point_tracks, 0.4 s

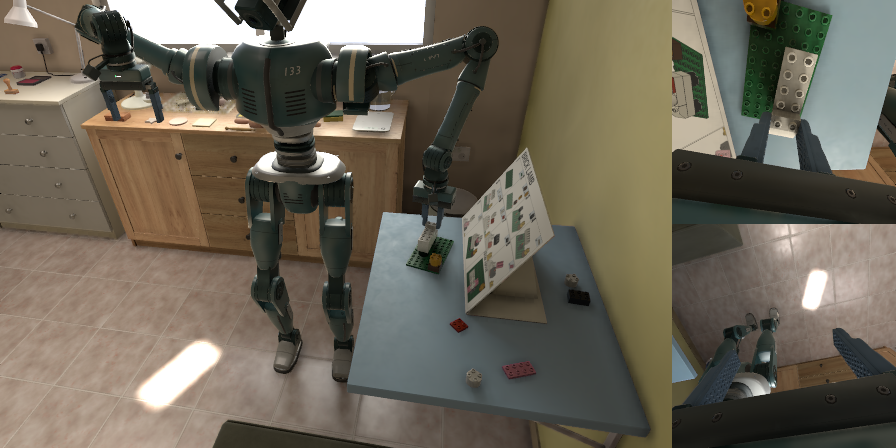R -493 -268 1129, 4 81 58, -98 -8 19, 110. L 281 -4 1336, 5 82 57, -89 -23 40, 30. Base. Camera 862, -4 -81 -58
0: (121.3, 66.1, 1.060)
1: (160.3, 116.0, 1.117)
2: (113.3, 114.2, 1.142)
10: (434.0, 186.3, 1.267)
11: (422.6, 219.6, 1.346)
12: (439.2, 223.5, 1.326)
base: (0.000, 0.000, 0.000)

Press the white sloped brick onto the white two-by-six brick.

0: (121.3, 66.1, 1.060)
1: (160.3, 116.1, 1.117)
2: (113.3, 114.2, 1.142)
10: (433.4, 191.0, 1.274)
11: (427.1, 225.1, 1.347)
12: (433.7, 226.7, 1.339)
